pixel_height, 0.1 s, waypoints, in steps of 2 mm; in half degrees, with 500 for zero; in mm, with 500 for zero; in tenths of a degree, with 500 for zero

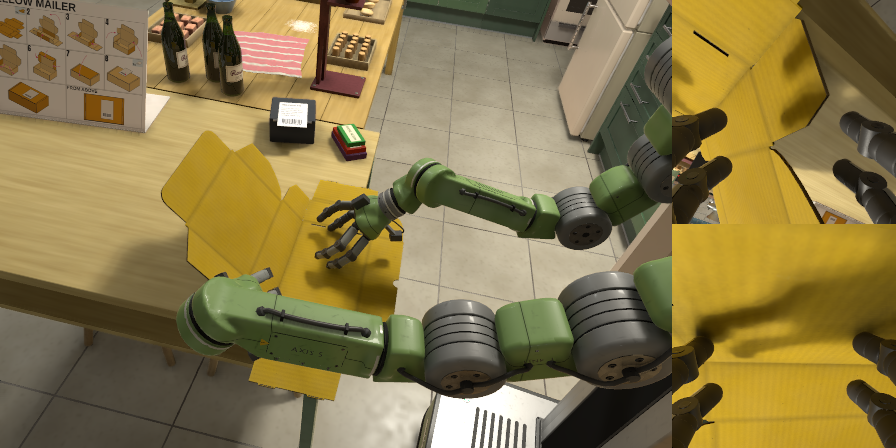R 46 729 694, -73 69 0, -1 -1 -100, 91, tips 18 -54 146, 18 53 147, -18 53 147, -18 -53 147. L -104 688 509, -1 74 68, -89 31 -34, 74, tips 18 44 147, 18 -45 147, -18 -45 147, -18 44 146. Base. Camera 1538, 6 70 71, 100 -9 0

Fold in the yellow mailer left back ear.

R327248390501502496485t504506500i500496502m500500500r500500500 L239300422499500500486t500495499i500511499m500512500r500488500 B500500500
